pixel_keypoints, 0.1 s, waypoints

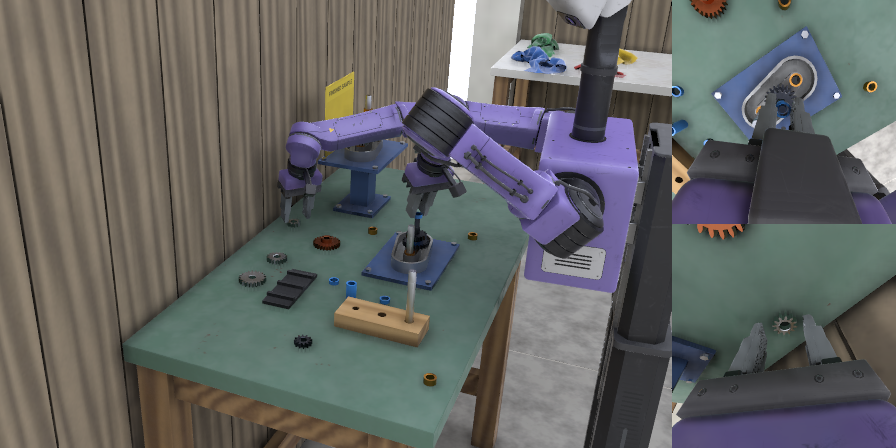R -99 -25 1897, -13 79 60, -90 16 -41, 47. L 180 -33 1703, -16 71 69, 91 -15 37, 21. Base. Camera 807, 2 -91 -42

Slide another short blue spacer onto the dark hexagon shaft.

R463432506471488506446495506 L592429505586487504573491506
